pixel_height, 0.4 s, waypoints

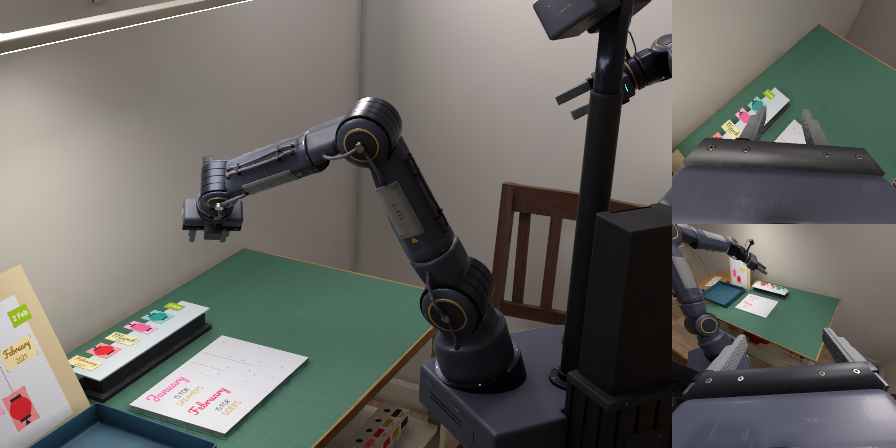R 486 480 1974, -88 47 -4, -5 0 100, 110. L -244 716 1819, -20 71 68, 98 8 21, 50. Base. Camera 984, 1 35 94, 100 -2 0

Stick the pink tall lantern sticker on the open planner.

R568104504 L174267191493452492493 B500500500
